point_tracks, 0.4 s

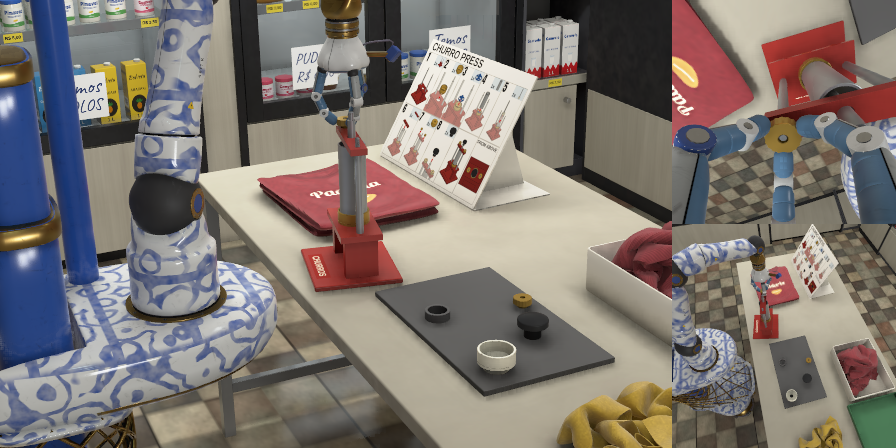R 17 -194 2018, 4 93 37, -58 32 -75, 26, tips 0 -22 146, 18 10 146, -19 10 146. Camera 851, -4 -93 -37
0: (342.0, 50.5, 1.973)
1: (351.5, 112.7, 2.035)
2: (337.0, 119.1, 2.000)
3: (0.000, -0.022, 0.146)
4: (0.018, 0.010, 0.146)
5: (-0.019, 0.010, 0.146)

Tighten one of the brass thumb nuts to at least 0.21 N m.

0: (341.4, 45.4, 1.970)
1: (348.3, 107.0, 2.037)
2: (339.4, 115.0, 1.992)
3: (0.000, -0.025, 0.146)
4: (0.021, 0.012, 0.146)
5: (-0.022, 0.013, 0.146)
